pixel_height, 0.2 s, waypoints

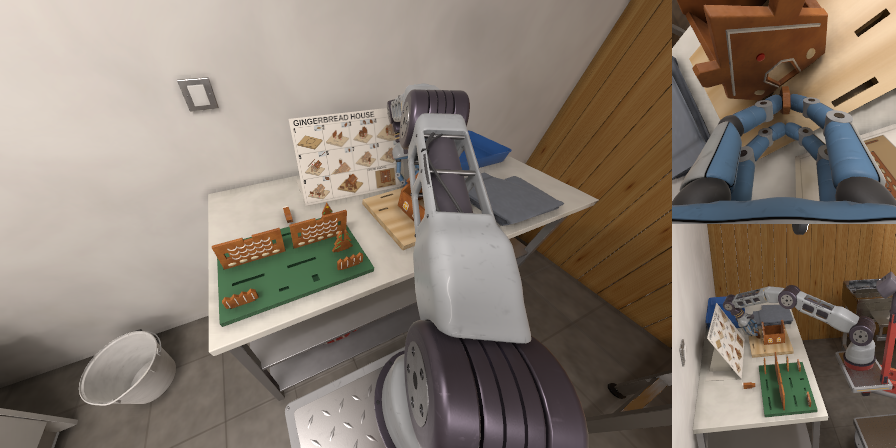R 276 464 709, 23 86 -45, -95 31 10, 3, tips 18 -7 147, 18 11 148, -18 7 146, -18 -4 146. Base. Camera 531, 0 69 72, 100 0 0

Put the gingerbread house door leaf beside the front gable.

R411182067502500517497t500511495i500483493m500489494r500513494 B500500500
